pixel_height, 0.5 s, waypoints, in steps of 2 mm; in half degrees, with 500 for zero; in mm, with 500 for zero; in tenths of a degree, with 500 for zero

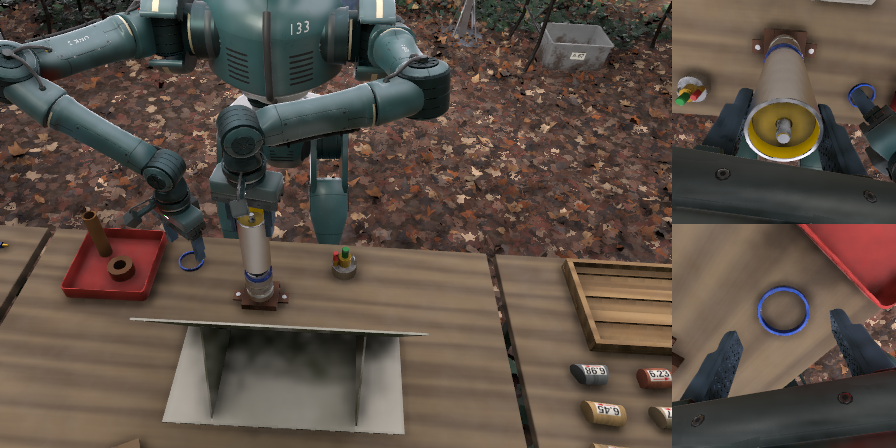R -288 815 693, 1 100 0, -78 1 62, 77. L -123 652 603, 0 100 2, -98 0 20, 53. Base. Camera 1633, 3 73 69, 100 -4 0

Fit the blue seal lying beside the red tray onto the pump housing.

R190256389500499499490 L252230485500478499490 B500500500
